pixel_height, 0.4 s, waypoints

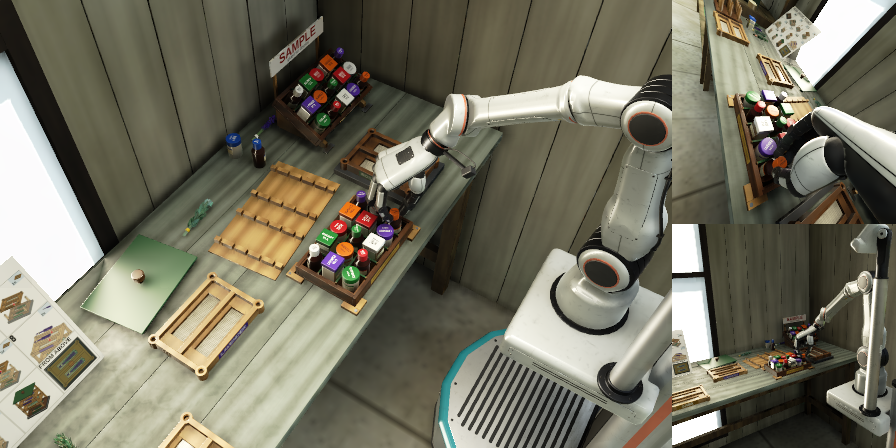R 134 1192 986, 0 100 0, -98 0 -19, 13, tips 21 50 176, 34 85 178, 9 84 177, -14 57 90, -30 55 81. Base. Camera 1288, -1 78 62, 100 1 0

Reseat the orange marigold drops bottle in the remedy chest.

R395206111500500500487t502515496i499492498m500493497r500501494l501502495 B500500500
